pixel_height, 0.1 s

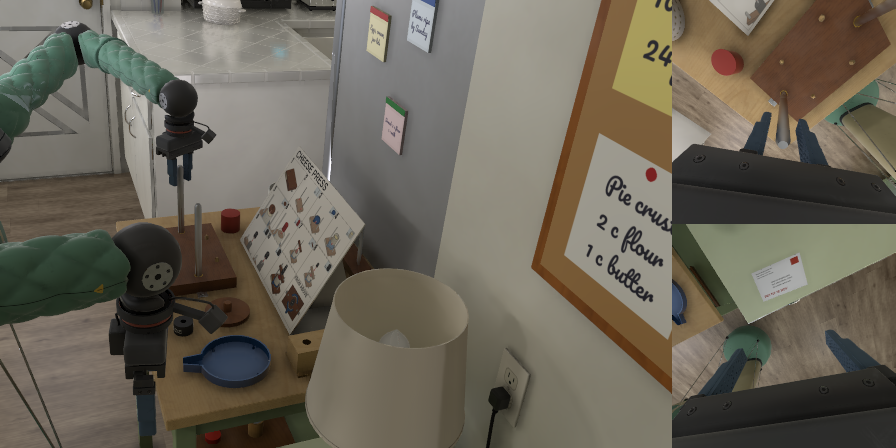R -188 665 705, 0 100 0, 17 0 -99, 110. L -322 781 1592, 0 100 0, -59 0 -81, 36. Base. Camera 968, 4 48 87, 100 -9 0

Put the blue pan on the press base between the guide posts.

R149392303 L179176188 B500500500
